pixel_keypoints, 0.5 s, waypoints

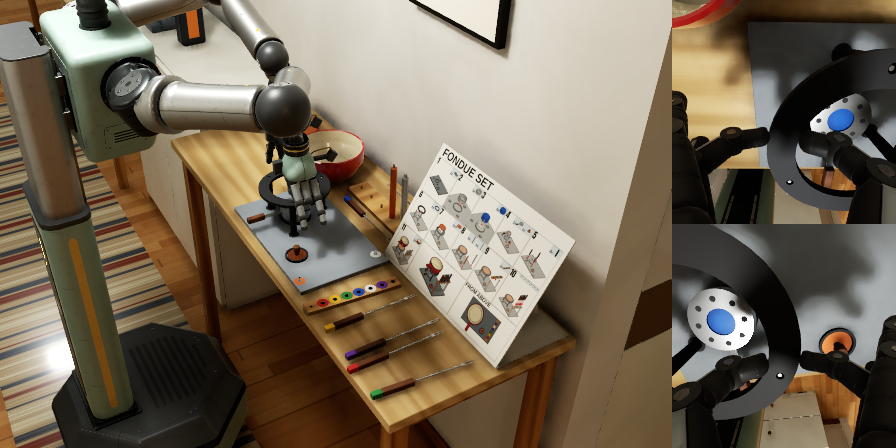R -87 -48 1826, 2 81 59, 41 53 -74, 24, tips 0 -22 130, 23 89 140, 0 20 132, -23 84 143. L -120 -134 1944, 1 81 58, 42 52 -74, 23, tips 0 21 129, 23 -87 141, 0 -19 132, -23 -78 145. Base. Camera 1135, -1 -81 -59

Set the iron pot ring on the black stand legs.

R460404499458459503468479496t500492500i500511491m500509498r500512492 L450357499456429496447411503t500509500i500494496m500489499r500482490 B500500500
